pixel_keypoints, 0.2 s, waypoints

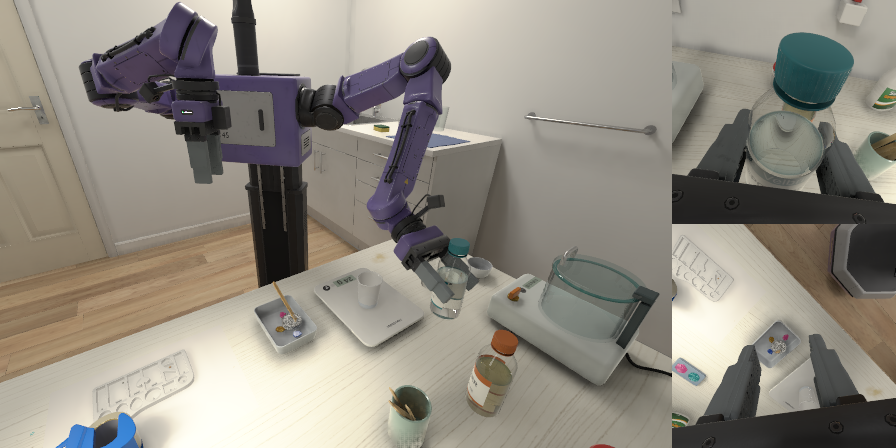R -232 -95 557, -3 90 43, 0 -43 90, 46. L 214 112 538, 49 70 -52, -84 22 -49, 57. Camera 1243, 2 -89 -45

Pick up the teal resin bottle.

R363317484363432491385416489 L549501505566582505597568483
